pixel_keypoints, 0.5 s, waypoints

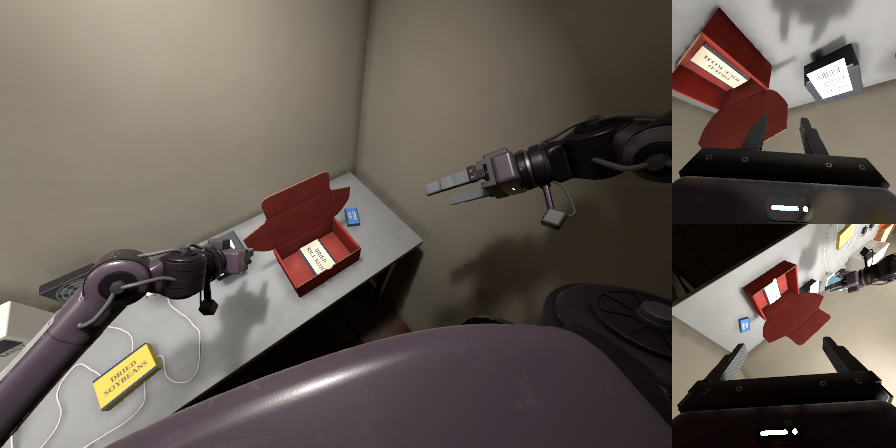R 218 -59 463, -70 21 68, -71 -8 -70, 110. L -250 72 599, 4 -5 100, -100 -5 4, 46. Base. Camera 739, 0 -59 -81

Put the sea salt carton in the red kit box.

R587493852548482759528488775 L376555501 B500500500
